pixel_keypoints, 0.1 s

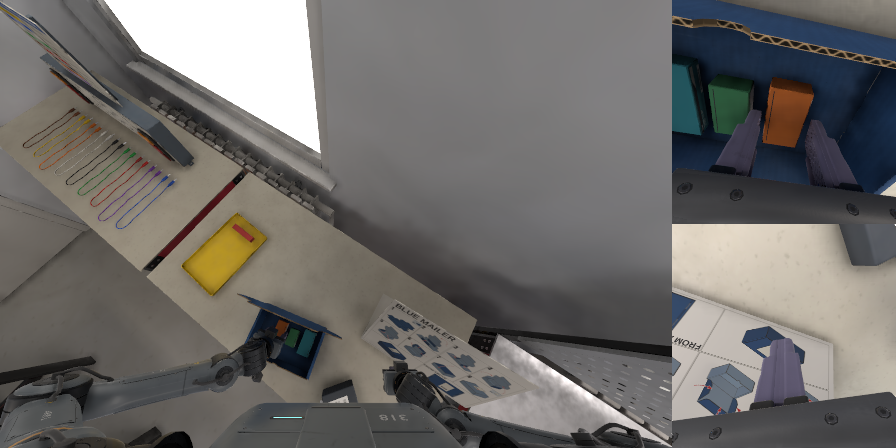R 177 458 692, 0 36 93, -100 0 0, 0. L -217 405 831, 8 14 99, -93 -34 13, 46. Base. Head 0 69. Camera 966, 0 -36 -93

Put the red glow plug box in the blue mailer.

R567737500561719500552719500 L423683441431658449445667450 B500500500
